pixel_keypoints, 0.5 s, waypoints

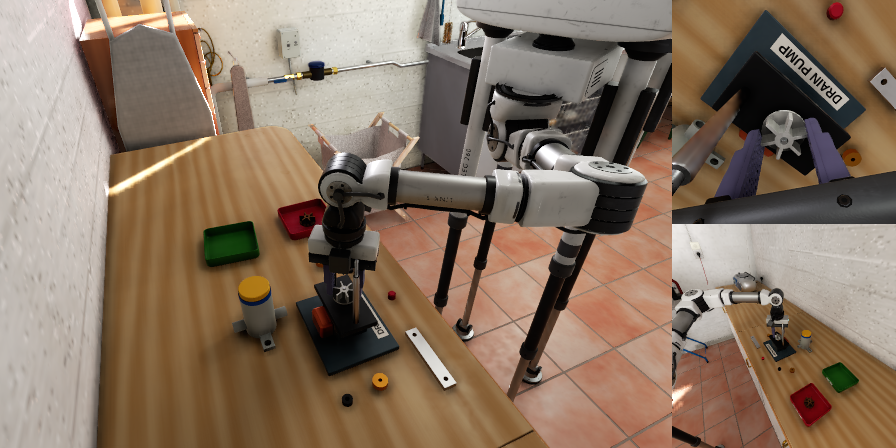R 15 116 737, 2 81 59, 98 11 -18, 40. Base. Camera 1561, -2 -80 -60

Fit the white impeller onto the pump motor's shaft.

R507524509494598508522603510 B500500500
